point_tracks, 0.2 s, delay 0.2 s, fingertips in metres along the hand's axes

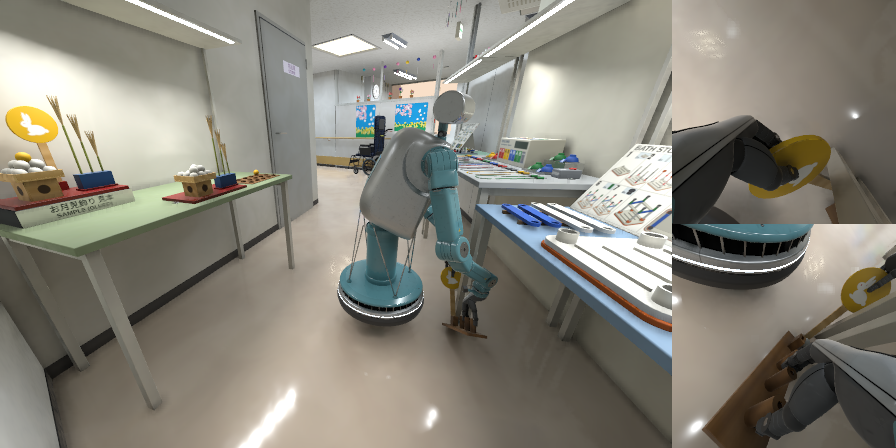R 605 434 1096, -6 99 -15, 5 15 99, 78, tips 15 4 125, 21 97 127, 4 96 126. L 688 303 1444, -10 92 -38, 1 -38 -93, 4, tips 16 -38 124, 22 -56 125, 4 -57 125. Base. Camera 1036, -1 -93 -37
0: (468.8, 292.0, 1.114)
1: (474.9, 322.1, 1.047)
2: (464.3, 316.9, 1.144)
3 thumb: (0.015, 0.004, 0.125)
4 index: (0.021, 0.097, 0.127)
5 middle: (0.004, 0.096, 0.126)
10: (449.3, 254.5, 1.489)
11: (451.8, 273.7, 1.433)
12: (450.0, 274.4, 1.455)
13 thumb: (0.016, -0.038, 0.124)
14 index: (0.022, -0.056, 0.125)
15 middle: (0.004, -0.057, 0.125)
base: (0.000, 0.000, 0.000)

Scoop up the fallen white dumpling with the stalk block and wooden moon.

0: (468.8, 292.1, 1.112)
1: (473.9, 321.9, 1.054)
2: (464.8, 317.3, 1.136)
3 thumb: (0.014, 0.019, 0.125)
4 index: (0.020, 0.092, 0.128)
5 middle: (0.005, 0.086, 0.126)
10: (449.4, 254.5, 1.490)
11: (451.7, 273.7, 1.435)
12: (450.2, 274.3, 1.454)
13 thumb: (0.019, -0.058, 0.116)
14 index: (0.020, -0.043, 0.119)
15 middle: (0.005, -0.051, 0.122)
